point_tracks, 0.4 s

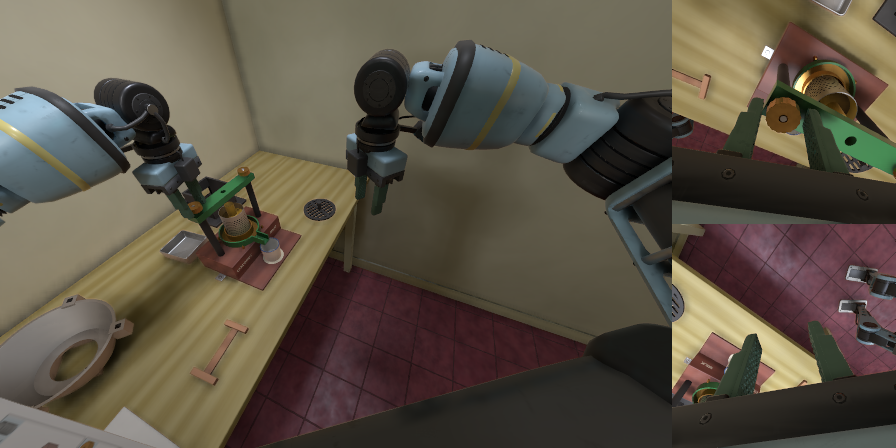R 66 -48 457, 0 71 71, 49 61 -62, 46. L -320 -41 503, 0 70 71, 12 -71 70, 40. Base. Head -12 45. Camera 569, 0 -71 -71
0: (374.3, 143.2, 0.372)
1: (358.2, 191.0, 0.478)
2: (377.1, 209.0, 0.436)
10: (163.3, 155.6, 0.417)
11: (199.6, 196.3, 0.523)
12: (184.6, 213.6, 0.482)
base: (0.000, 0.000, 0.000)
head: (-0.209, 0.784)

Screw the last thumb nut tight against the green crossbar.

0: (374.3, 143.2, 0.372)
1: (358.2, 191.0, 0.477)
2: (377.1, 209.0, 0.436)
10: (163.7, 155.6, 0.417)
11: (188.8, 201.0, 0.512)
12: (195.8, 209.1, 0.492)
head: (-0.206, 0.784)
